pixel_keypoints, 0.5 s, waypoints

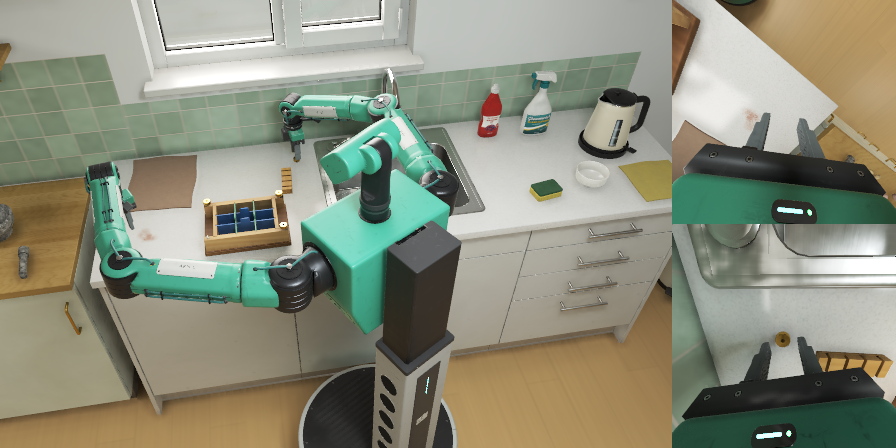R -150 -268 2241, 3 71 70, 33 65 -68, 40. L -648 15 1812, 2 72 69, -80 43 -42, 40. Base. Camera 1408, -2 -72 -70

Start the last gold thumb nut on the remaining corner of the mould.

R457362509457394508462407509 L277462500278512500297499500 B500500500
